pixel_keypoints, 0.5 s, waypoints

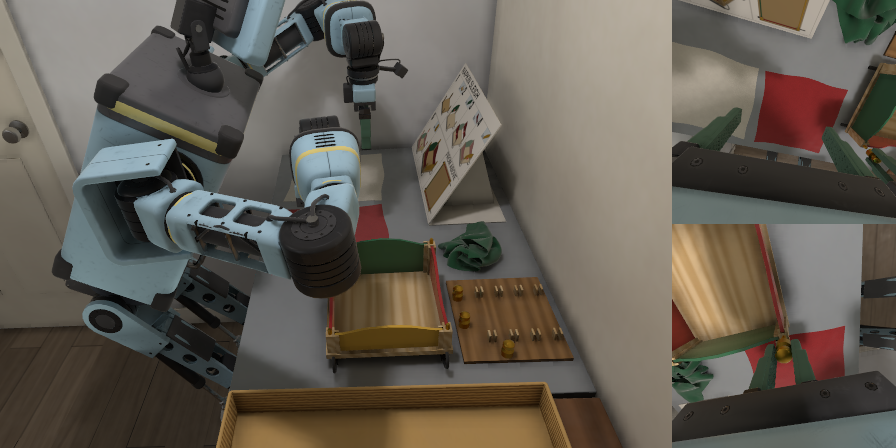R -14 13 1041, 7 82 57, -100 5 5, 21. L 68 -214 1186, 7 81 58, -1 58 -81, 110. Base. Camera 1527, -7 -81 -58

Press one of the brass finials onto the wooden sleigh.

R487439506497514506487515505 L526285500
